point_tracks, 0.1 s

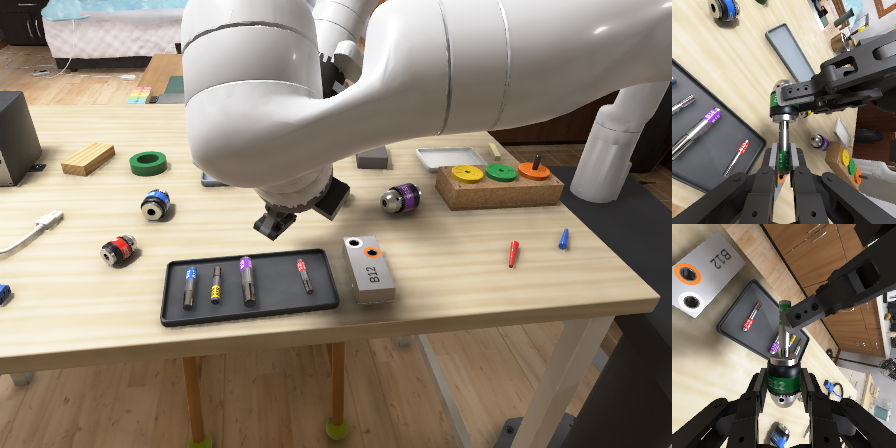R -73 -71 612, -35 93 -9, -48 -26 -84, 35. L -39 -34 553, 1 13 99, 54 -84 10, 11. Camera 413, 5 -83 -56
0: (312.0, 82.8, 0.622)
1: (290.6, 174.8, 0.635)
2: (265.5, 159.3, 0.589)
10: (290.8, 169.4, 0.434)
11: (308.8, 182.9, 0.555)
12: (294.2, 205.0, 0.551)

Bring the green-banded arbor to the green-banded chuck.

0: (311.9, 82.4, 0.622)
1: (282.8, 169.7, 0.620)
2: (273.8, 164.1, 0.603)
10: (290.8, 169.6, 0.434)
11: (311.9, 177.6, 0.555)
12: (290.2, 210.4, 0.551)
